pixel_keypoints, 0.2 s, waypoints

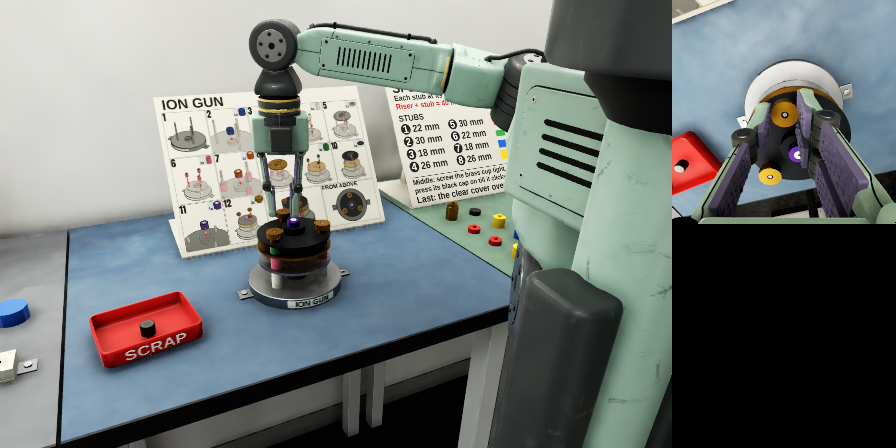R -86 -32 797, -1 92 40, 99 -4 12, 22. Base. Camera 418, 1 -92 -40

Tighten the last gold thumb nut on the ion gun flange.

R444359498437466508455470489 B500500500
